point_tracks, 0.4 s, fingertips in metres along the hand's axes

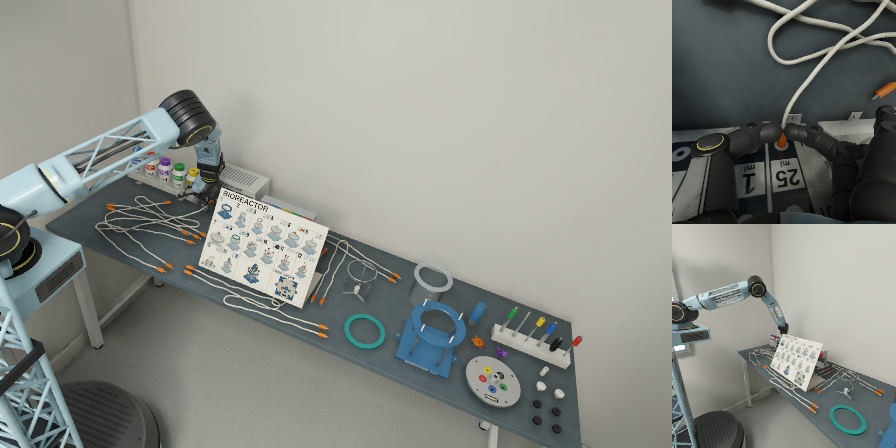R -535 -77 1831, -26 57 78, -88 -47 4, 1, tips 0 -14 158, 30 119 162, 0 10 161, -30 116 164. Base. Camera 2015, 17 -76 -62
0: (207.7, 186.4, 1.737)
1: (208.8, 205.7, 1.830)
2: (204.5, 203.4, 1.831)
3 thumb: (0.000, -0.014, 0.158)
4 index: (0.030, 0.119, 0.162)
5 middle: (0.000, 0.010, 0.161)
6 ring: (-0.030, 0.116, 0.164)
base: (0.000, 0.000, 0.000)

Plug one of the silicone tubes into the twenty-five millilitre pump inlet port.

0: (208.8, 184.1, 1.740)
1: (209.9, 203.3, 1.834)
2: (205.7, 201.1, 1.835)
3 thumb: (0.000, -0.007, 0.154)
4 index: (0.030, 0.114, 0.165)
5 middle: (0.000, -0.002, 0.154)
6 ring: (-0.030, 0.115, 0.165)
